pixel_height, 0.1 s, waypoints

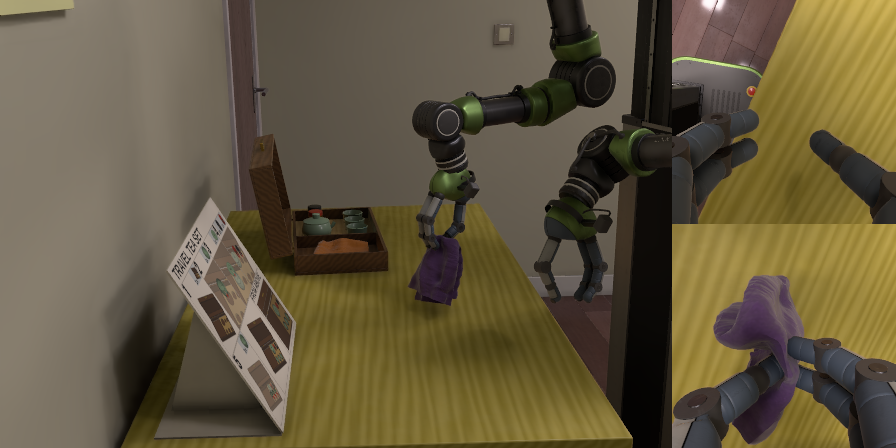R 180 485 1547, -28 94 -19, -85 -33 -41, 0, tips 0 -5 144, 12 10 145, -12 9 146. L 363 491 1274, -3 97 -24, -93 -12 -34, 36, tips 0 27 145, 12 -26 147, -12 -26 147. Base. Camera 619, -1 27 96, 100 3 0

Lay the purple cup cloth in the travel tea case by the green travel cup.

R412239130504464501500t500513493i500491496m500490496 L569291128501501501501t500501501i500500500m500500500 B500499500
